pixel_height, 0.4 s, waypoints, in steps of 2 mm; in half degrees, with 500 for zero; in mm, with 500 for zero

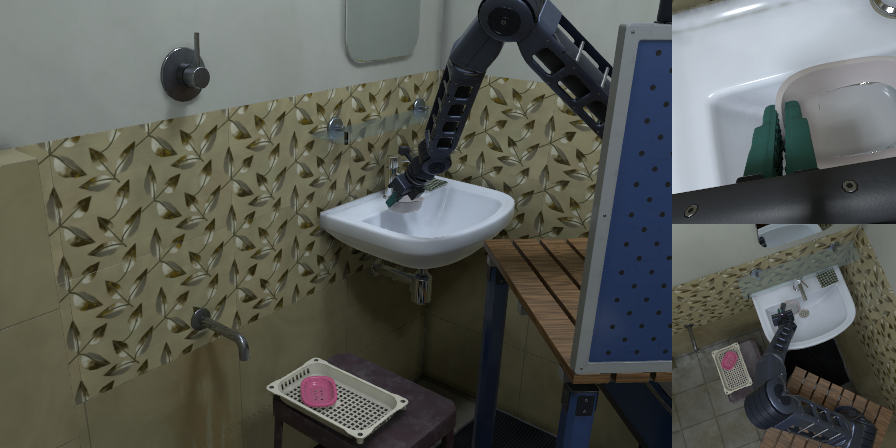R 164 640 1873, -44 75 50, 71 -6 70, 5. Camera 1501, 0 35 94, 100 -1 0

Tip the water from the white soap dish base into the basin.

R411215406466479525501
